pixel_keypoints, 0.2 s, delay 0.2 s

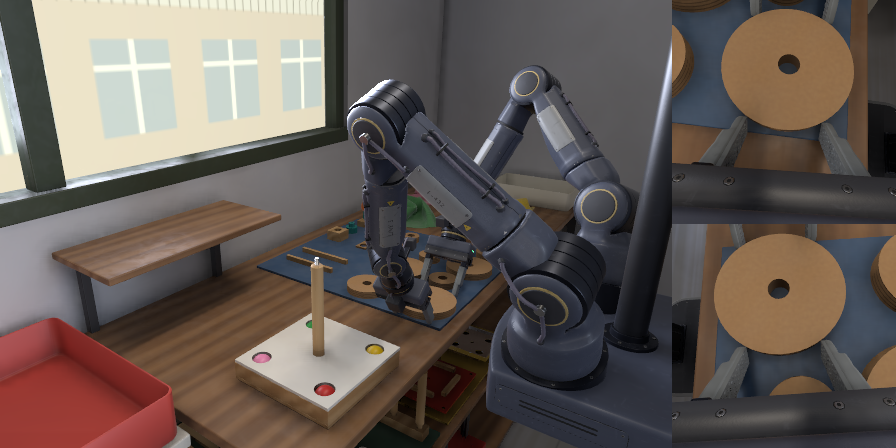R 252 155 1249, -32 93 -16, -82 -19 54, 74. L 170 197 1136, 33 62 72, 83 18 -53, 74. Base. Camera 591, 0 -94 -34

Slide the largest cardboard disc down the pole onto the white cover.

R614514492617590493584576490 L563574493594625495558610493 B500500500
